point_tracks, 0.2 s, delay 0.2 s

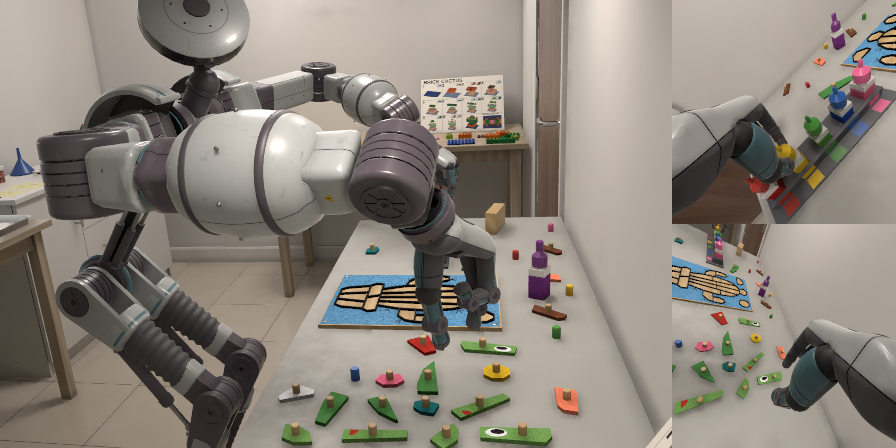R 153 125 802, 9 95 29, 76 -25 60, 25, tips 21 26 154, 23 89 155, 9 54 93. L 280 -69 1730, 8 95 31, -86 -9 50, 10, tips 22 -37 153, 23 -79 154, 9 -55 80. Base. Camera 557, -8 -95 -29
0: (454.2, 232.4, 0.767)
1: (445.3, 329.7, 0.789)
2: (468.7, 317.3, 0.816)
3: (0.021, 0.026, 0.154)
4: (0.023, 0.089, 0.155)
5: (0.009, 0.054, 0.093)
10: (437.4, 153.6, 1.694)
11: (433.7, 196.9, 1.738)
12: (444.1, 197.6, 1.723)
13: (0.022, -0.037, 0.153)
14: (0.023, -0.079, 0.154)
15: (0.009, -0.055, 0.080)
base: (0.000, 0.000, 0.000)

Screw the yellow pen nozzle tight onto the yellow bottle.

0: (454.4, 232.3, 0.768)
1: (445.5, 329.6, 0.789)
2: (468.9, 317.2, 0.816)
3: (0.021, 0.026, 0.153)
10: (437.9, 154.2, 1.696)
11: (437.5, 197.2, 1.740)
12: (441.4, 198.7, 1.722)
13: (0.024, -0.064, 0.143)
14: (0.028, -0.049, 0.143)
15: (0.009, -0.056, 0.079)
